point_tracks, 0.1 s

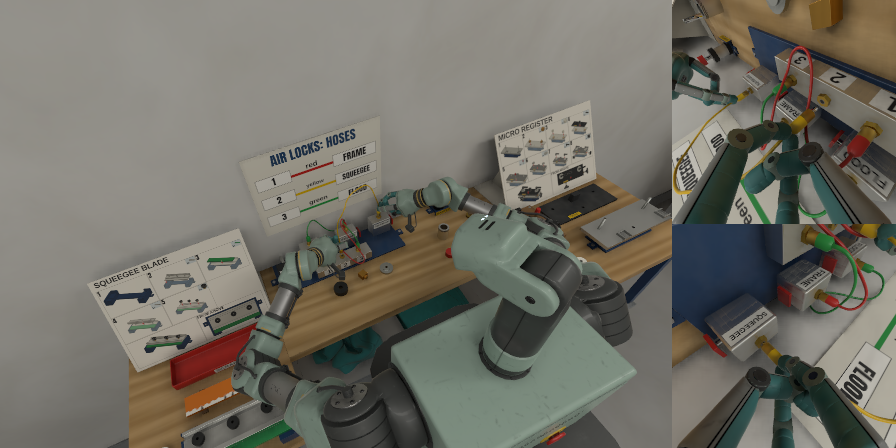R 155 -48 1219, -69 20 69, -61 -68 -41, 18, tips 0 29 102, -5 3 148, -15 7 148. L 11 62 1147, 47 -21 86, -17 93 32, 13, tips 0 -28 101, 7 4 142, -6 5 142. Base. Camera 986, -11 -69 -72
0: (409.5, 200.6, 1.136)
1: (383.3, 213.0, 1.227)
2: (377.1, 205.3, 1.211)
3: (0.000, 0.029, 0.102)
4: (-0.005, 0.003, 0.148)
5: (-0.015, 0.007, 0.148)
10: (319.9, 252.7, 1.044)
11: (337.7, 246.8, 1.152)
12: (339.4, 237.5, 1.142)
13: (0.000, -0.028, 0.101)
14: (0.007, 0.004, 0.142)
15: (-0.006, 0.005, 0.142)
base: (0.000, 0.000, 0.000)

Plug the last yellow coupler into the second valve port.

0: (409.6, 203.8, 1.146)
1: (383.8, 216.2, 1.237)
2: (377.8, 208.8, 1.222)
3: (0.000, 0.028, 0.100)
4: (-0.016, -0.007, 0.138)
5: (-0.003, 0.002, 0.141)
10: (319.9, 252.5, 1.045)
11: (337.6, 246.8, 1.153)
12: (339.4, 237.2, 1.143)
14: (-0.005, 0.005, 0.136)
15: (0.007, 0.006, 0.134)
